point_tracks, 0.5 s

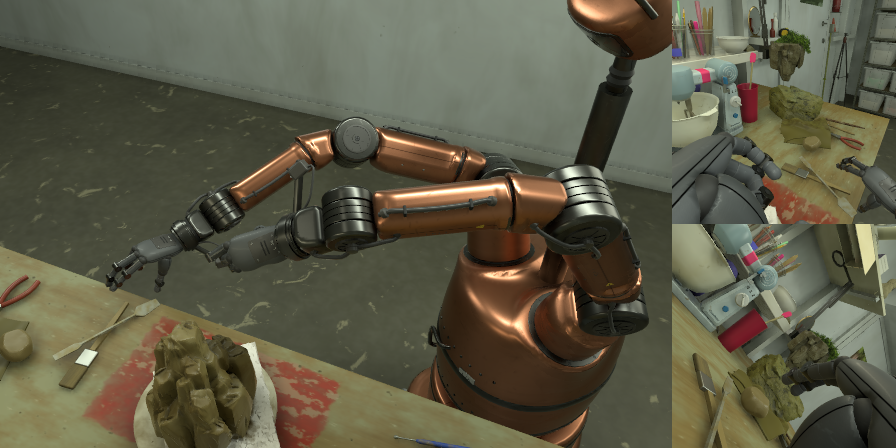R -379 118 1102, -53 82 23, -59 -16 -79, 81, tips 13 -11 103, 20 89 104, 5 90 105, -8 34 56. L -153 33 878, -41 5 91, 84 -38 40, 26, tips 14 -13 90, 13 -66 91, 5 -37 62, -8 -34 55. Camera 1790, -1 -74 -67
0: (164.2, 233.7, 1.074)
1: (157.0, 287.0, 1.142)
2: (111.2, 283.1, 1.062)
3: (0.013, -0.011, 0.103)
4: (0.020, 0.089, 0.104)
5: (0.005, 0.090, 0.105)
6: (-0.008, 0.034, 0.056)
10: (256.5, 242.9, 0.768)
11: (247.4, 238.7, 0.887)
12: (220.0, 250.7, 0.868)
13: (0.014, -0.013, 0.090)
14: (0.013, -0.066, 0.091)
15: (0.005, -0.037, 0.062)
16: (-0.008, -0.034, 0.055)

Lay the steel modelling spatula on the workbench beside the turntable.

0: (171.2, 243.2, 1.108)
1: (171.0, 294.9, 1.179)
2: (127.4, 297.5, 1.098)
3: (0.012, -0.011, 0.103)
4: (0.021, 0.089, 0.104)
6: (-0.008, 0.034, 0.055)
10: (256.7, 243.1, 0.768)
11: (247.6, 238.7, 0.886)
12: (220.1, 250.8, 0.868)
13: (0.014, -0.012, 0.091)
15: (0.005, -0.036, 0.063)
16: (-0.008, -0.034, 0.056)
